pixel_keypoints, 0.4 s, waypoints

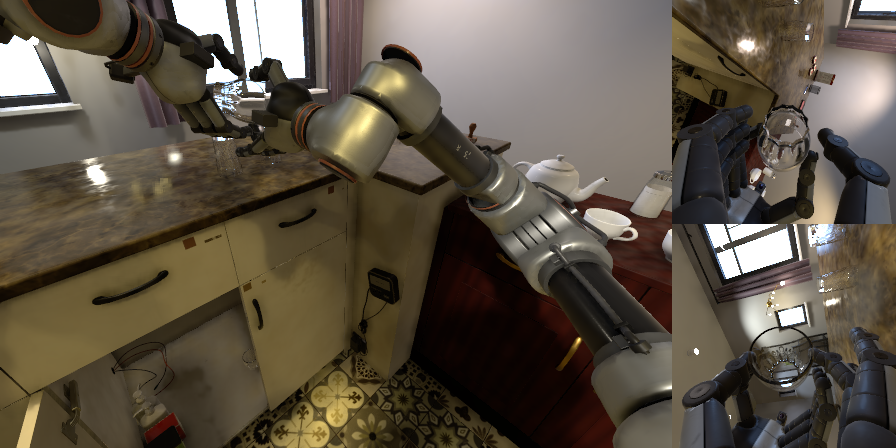R -131 -196 456, -65 -45 61, -17 87 46, 60, tips 0 -42 145, 23 79 144, 0 36 146, -23 79 144. L -165 -201 447, 32 -3 95, 6 -100 -5, 79, tips 0 49 145, 23 -43 147, 0 -47 147, -23 -49 147. Base. Head -14 32. Camera 1271, 0 -85 -52

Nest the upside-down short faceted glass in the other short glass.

R461346500421288508419352493t500517498i500499500m500472493r500499500 L327250486396260490393361490t500503500i500493499m500496500r500499500 B500500500
